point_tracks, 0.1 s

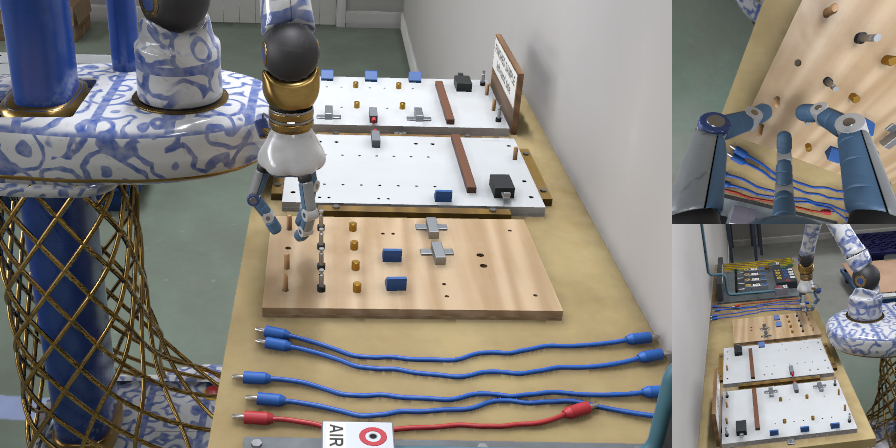R -62 1 1276, -1 88 47, 100 1 1, 30, tips 0 -23 147, 20 12 146, -19 12 146. Base. Camera 681, 2 -88 -47
0: (290.6, 145.5, 1.219)
1: (273.8, 223.4, 1.276)
2: (309.0, 223.9, 1.276)
3: (0.000, -0.023, 0.147)
4: (0.020, 0.012, 0.146)
5: (-0.019, 0.012, 0.146)
base: (0.000, 0.000, 0.000)

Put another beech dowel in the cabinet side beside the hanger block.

0: (285.1, 153.0, 1.217)
1: (268.2, 230.9, 1.273)
2: (303.6, 231.4, 1.273)
3: (0.000, -0.024, 0.147)
5: (-0.020, 0.012, 0.146)
